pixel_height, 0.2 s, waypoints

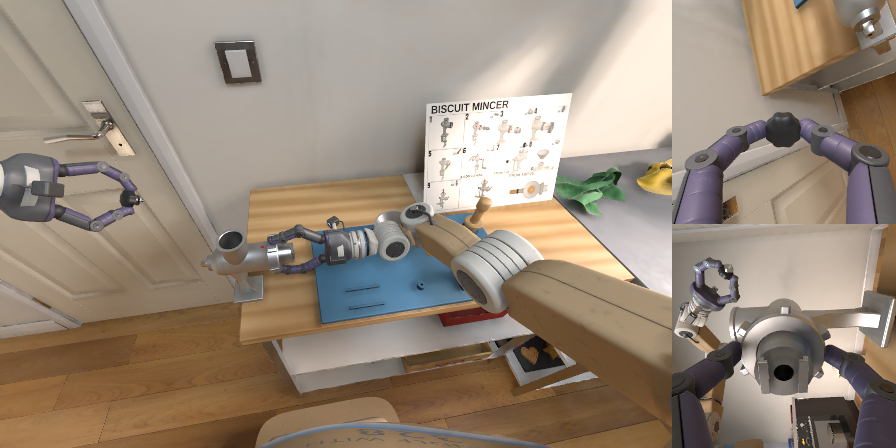R -116 453 314, -99 0 -16, 1 99 -10, 67, tips 0 -43 145, 0 41 147. L -369 328 345, 41 72 56, -8 64 -76, 23, tips 0 19 145, 0 -20 146. Base. Head -9 49. Camera 583, 0 75 66, 100 0 0

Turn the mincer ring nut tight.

R278254129500500500505t500497500i500504500 L125198255500500500485t500476489i500535482 B500500500 E501500
